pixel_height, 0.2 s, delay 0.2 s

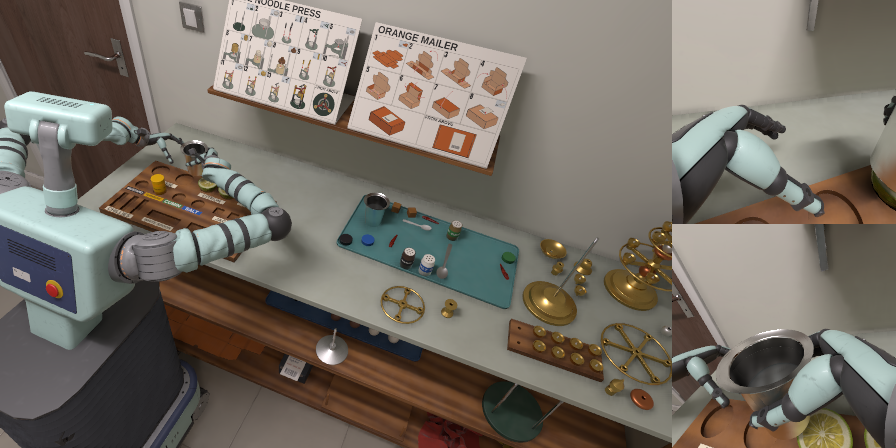R -388 919 1201, -79 49 36, 42 0 91, 58, tips 12 0 105, 18 70 105, 4 70 105. L -474 968 1282, 70 67 -25, -34 0 -94, 81, tips 13 9 104, 18 -85 105, 3 -87 105. Base. Camera 1056, 7 70 71, 100 -9 0

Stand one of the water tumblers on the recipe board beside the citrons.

R181159110500494500485t502529499i499480496m500490498 L169146092493483475499t500500501i500498500m500500500 B500500500
